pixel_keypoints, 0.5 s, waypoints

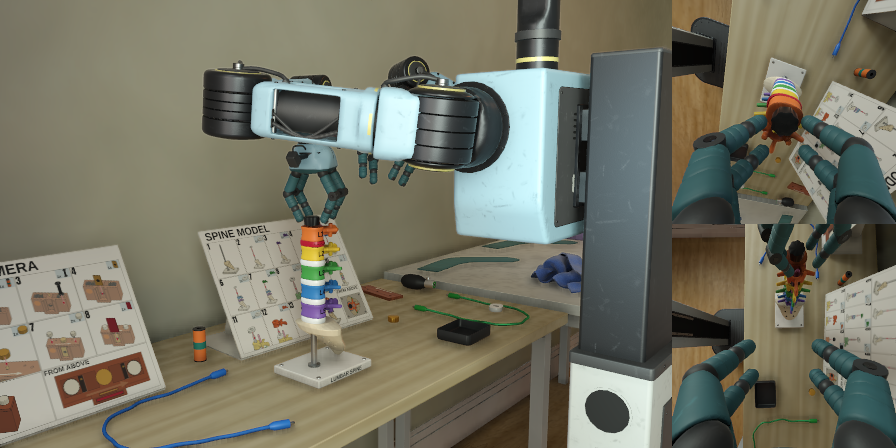R 95 -98 1314, -25 96 -15, -74 -9 66, 57, tips 19 -37 131, 19 37 131, -19 37 131, -19 -37 131. L -37 -20 1219, 5 97 22, -91 -5 41, 34, tips 18 25 131, 19 -25 131, -19 -25 131, -19 24 131. Base. Camera 466, -1 -99 -15

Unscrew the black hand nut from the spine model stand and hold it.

R560344500562428498530425501t500500499i500500500m500500500r500500499 L478388493488482495482488473t500501500i500500500m500500500r500500500 B500500500
